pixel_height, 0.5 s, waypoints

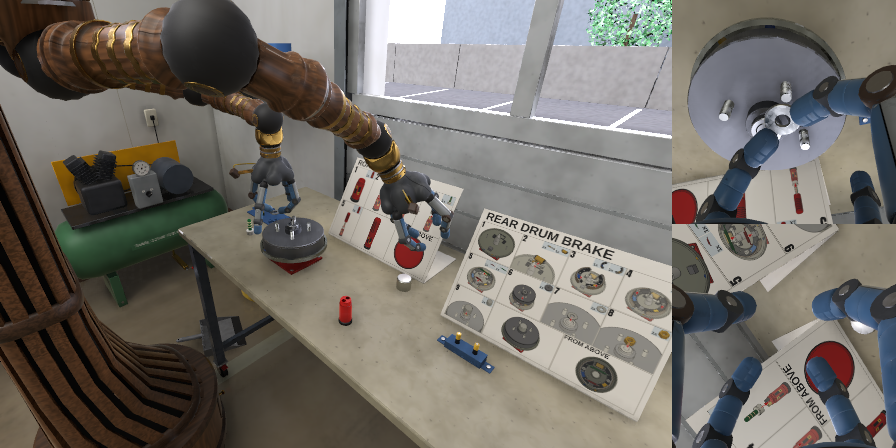R 233 432 773, 54 84 4, -63 38 68, 68, tips 0 -44 179, 44 0 178, 0 44 179, -43 0 178. L -187 477 980, -1 100 0, -96 -1 29, 21, tips 0 20 163, 116 0 177, 0 -20 162, -116 0 177. Base. Camera 653, 0 47 88, 100 0 0

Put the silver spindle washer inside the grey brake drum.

R427231222500500500501t500501500i500500500m500500500r500500500 L292214161500500499485t500497498i501500500m499506496r499500499 B500500500
